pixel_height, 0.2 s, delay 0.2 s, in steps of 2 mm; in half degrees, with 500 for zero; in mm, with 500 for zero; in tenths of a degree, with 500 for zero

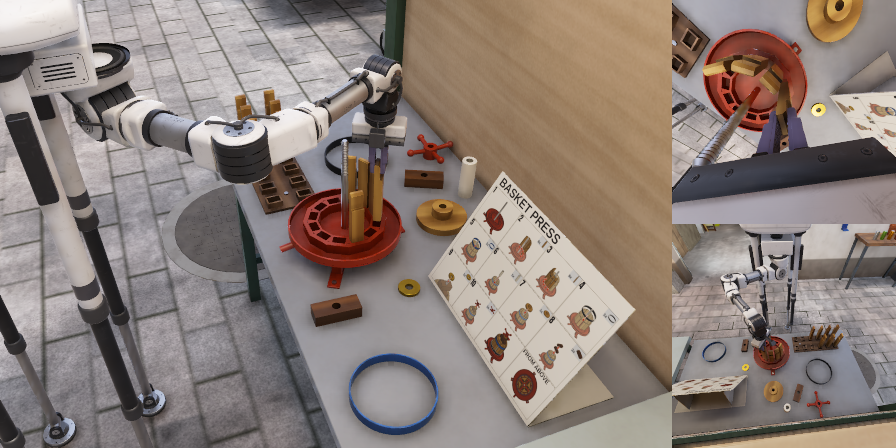R 85 817 1174, 0 100 0, 98 0 -18, 11. Base. Camera 1798, -1 64 77, 100 1 0

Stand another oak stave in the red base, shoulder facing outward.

R377170484500500500489
